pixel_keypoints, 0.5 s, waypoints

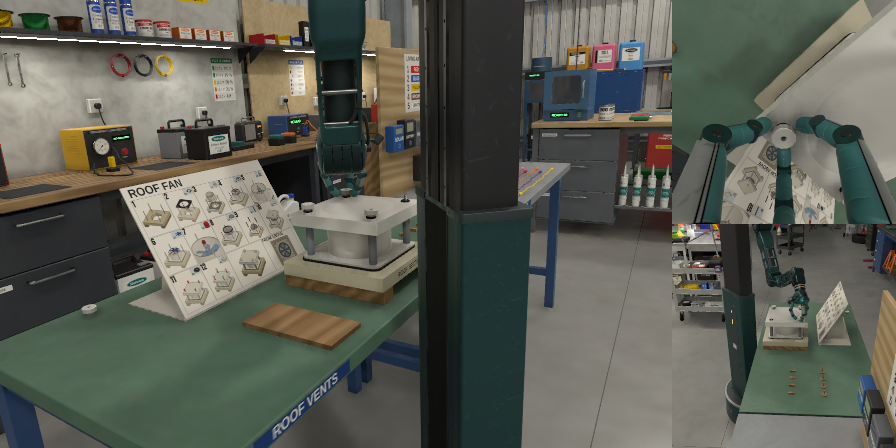R 27 -86 1263, 6 97 25, -26 26 -93, 34, tips 0 -25 152, 22 12 153, -22 13 152. Base. Camera 1233, -6 -96 -26

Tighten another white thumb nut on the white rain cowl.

R507378500514447488505450512t500512498i490495497m510495497 B500500500
